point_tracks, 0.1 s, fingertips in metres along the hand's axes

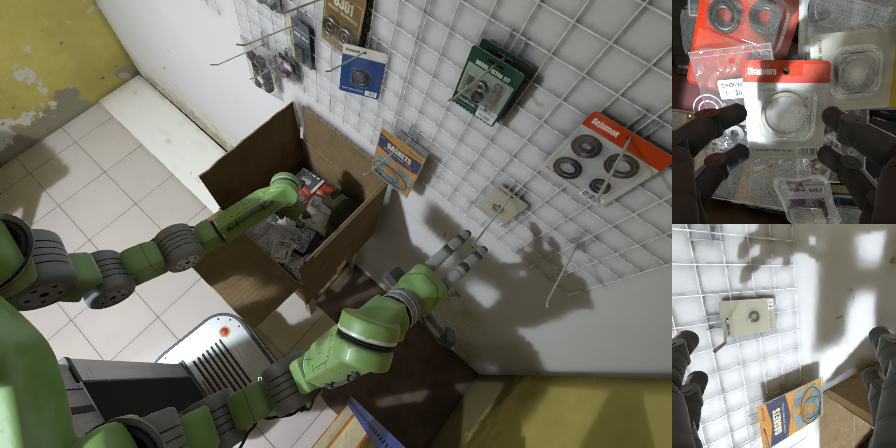R 199 82 659, 64 -28 72, -43 64 63, 126, tips 19 -74 147, 18 74 147, -18 74 146, -18 -74 147. L -152 -28 1240, -4 26 96, 86 50 -10, 57, tips 18 36 146, 18 -37 147, -18 -37 147, -18 37 147. Camera 1913, 3 -37 -93
0: (412.4, 295.9, 0.573)
1: (471.1, 243.5, 0.613)
2: (420.9, 289.2, 0.705)
3 thumb: (0.019, -0.074, 0.147)
4 index: (0.018, 0.074, 0.147)
5 middle: (-0.018, 0.074, 0.146)
6 ring: (-0.018, -0.074, 0.147)
10: (287.5, 203.7, 1.124)
11: (300.2, 220.4, 1.236)
12: (281.1, 209.0, 1.244)
13 thumb: (0.018, 0.036, 0.146)
14 index: (0.018, -0.037, 0.147)
15 middle: (-0.018, -0.037, 0.147)
16 ring: (-0.018, 0.037, 0.147)

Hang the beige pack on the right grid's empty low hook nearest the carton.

6 ring: (-0.018, -0.075, 0.147)
10: (287.7, 204.4, 1.129)
11: (299.8, 221.2, 1.241)
12: (280.6, 210.0, 1.248)
13 thumb: (0.018, 0.037, 0.146)
